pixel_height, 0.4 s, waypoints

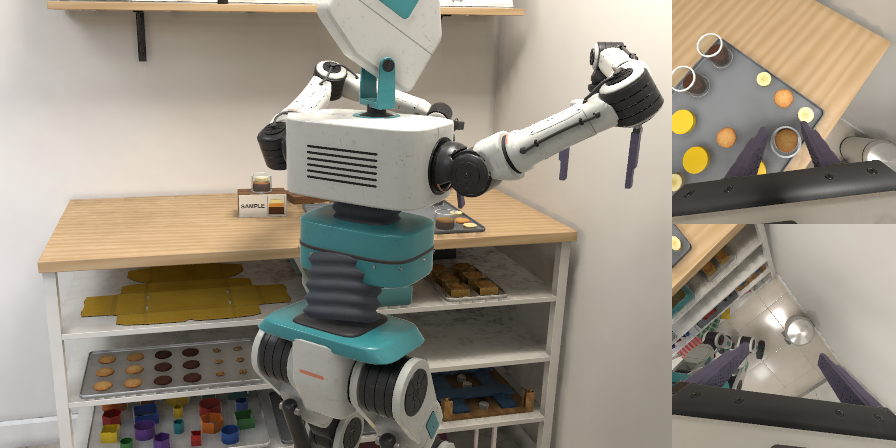R 570 326 1556, 0 100 0, 84 0 -55, 128. L 319 480 1958, 20 93 30, 84 0 -54, 61. Base. Camera 560, 0 27 96, 100 -1 0

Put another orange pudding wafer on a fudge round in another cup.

R594177234 L458199074508552491500 B500500500
